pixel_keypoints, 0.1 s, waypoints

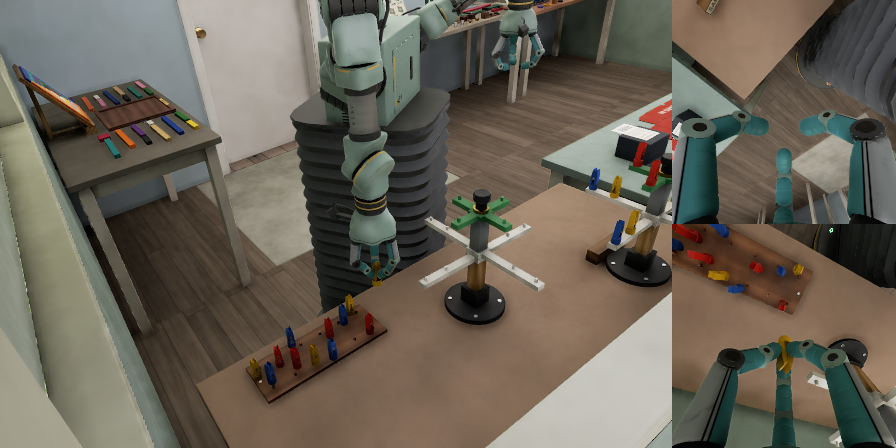R 82 94 993, 10 83 54, 88 -33 34, 8, tips 0 -11 145, 11 6 146, -11 6 146. L 476 -417 1293, 10 83 55, -94 27 -23, 38, tips 0 27 132, 23 -13 132, -23 -13 132. Base. Camera 829, -10 -83 -55

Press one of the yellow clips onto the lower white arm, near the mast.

R564476498562552500569547498t500514492i479489486m522490486 L680195500668269501684263499t500501500i501501500m500500500 B500500500
